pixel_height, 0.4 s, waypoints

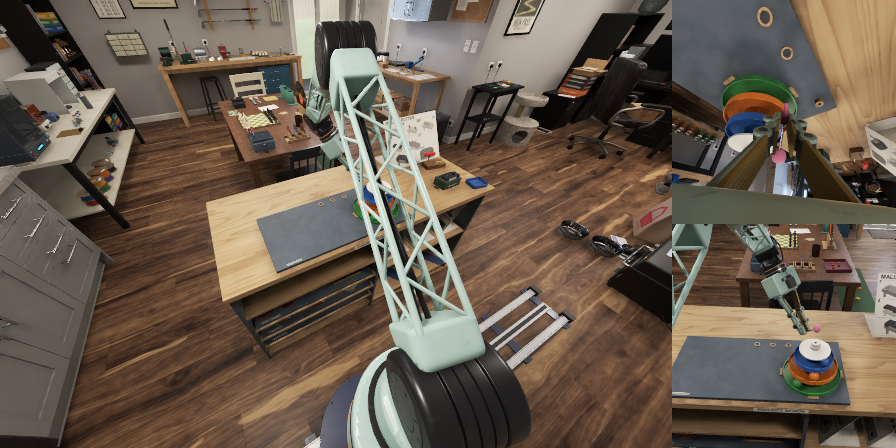R 112 619 963, 58 81 -8, 22 -5 97, 12. Camera 773, 0 70 71, 100 0 0

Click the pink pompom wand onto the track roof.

R367170211488493448488
